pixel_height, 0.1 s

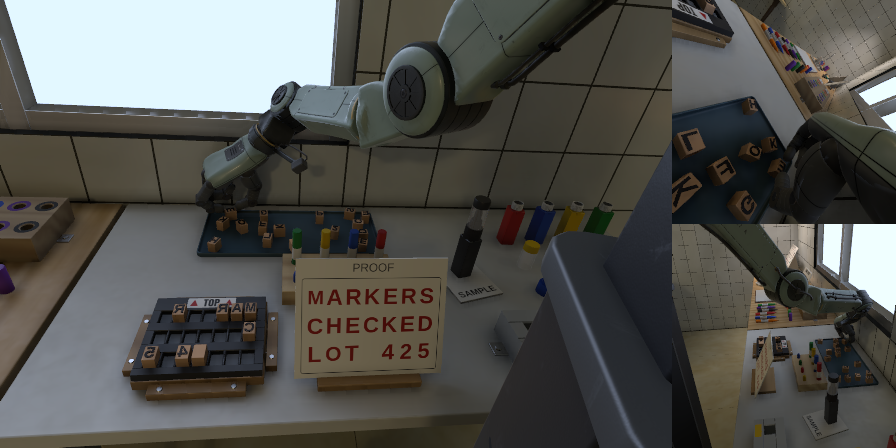R -189 449 734, -10 96 26, -93 0 -36, 10, tips 22 36 129, 24 77 130, 8 52 90, -13 48 80. Base. Camera 470, 4 54 84, 100 -8 0

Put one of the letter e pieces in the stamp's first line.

R229209021500500500498t500502500i500497500m500500500r500500500 B500500500
